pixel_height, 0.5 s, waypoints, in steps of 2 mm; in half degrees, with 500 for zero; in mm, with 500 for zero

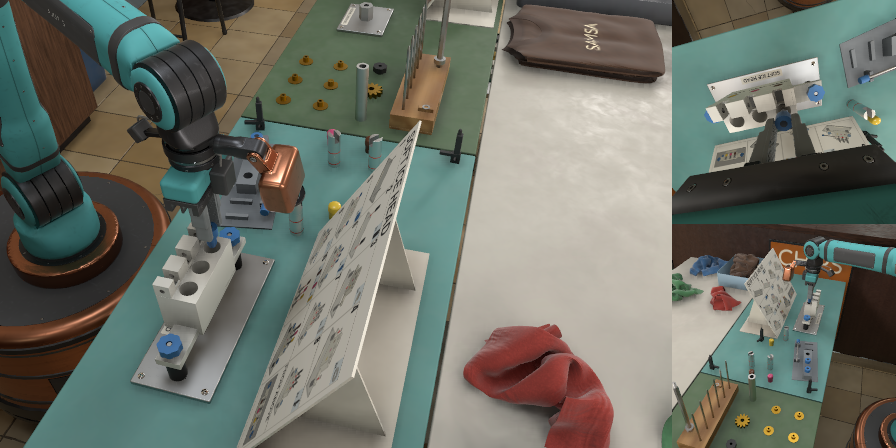R -173 609 614, 1 100 1, 26 -1 97, 21. Camera 1572, 0 70 71, 100 0 0

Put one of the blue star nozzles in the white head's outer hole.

R208226479499500500479
